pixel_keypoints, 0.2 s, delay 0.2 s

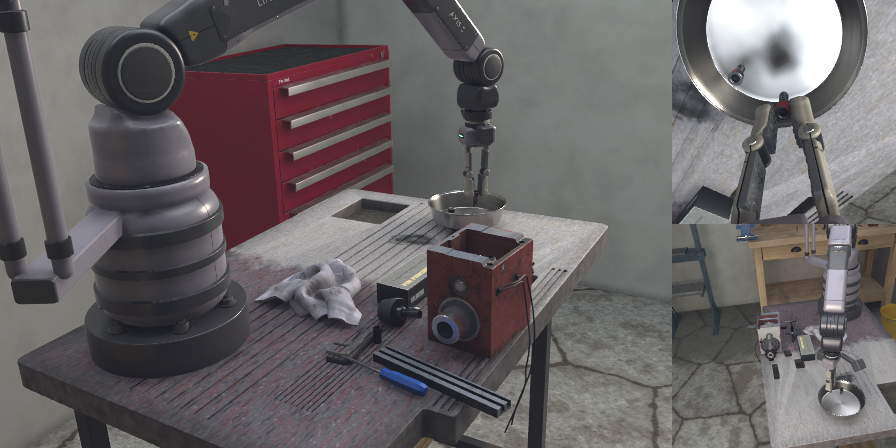R 234 -63 1195, 5 94 35, 96 -14 24, 11. Camera 441, -6 -94 -34

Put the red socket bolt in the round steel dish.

R640358506633463507644461504
